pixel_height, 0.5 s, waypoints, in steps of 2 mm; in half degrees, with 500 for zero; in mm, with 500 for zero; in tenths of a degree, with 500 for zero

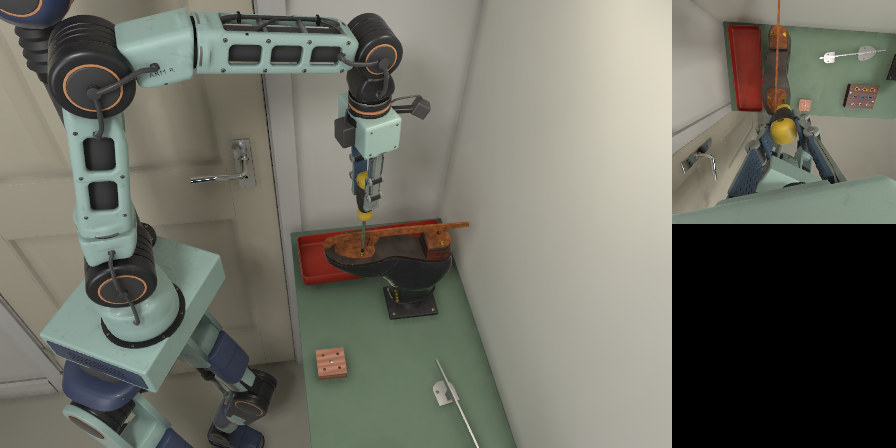R 51 694 665, 1 100 0, 44 -1 -90, 32. Base. Camera 1891, 0 76 65, 100 0 0

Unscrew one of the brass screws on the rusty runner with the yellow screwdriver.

R365191598500372500468 B500500500
